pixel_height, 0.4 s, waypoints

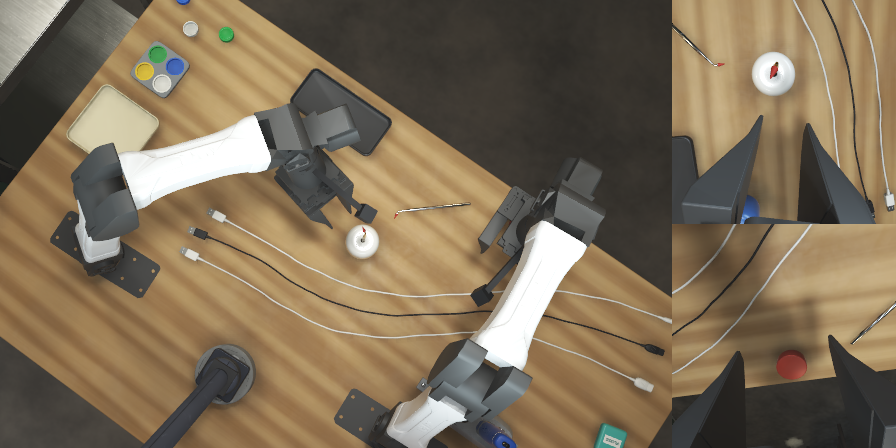R 281 1154 80, -1 100 -4, -82 2 57, 75. L 11 1145 156, 23 93 -30, -77 -2 -64, 36. Camera 1281, 1 99 12, 100 -1 0

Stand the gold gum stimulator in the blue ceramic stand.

R504262127 L351226090494501495499
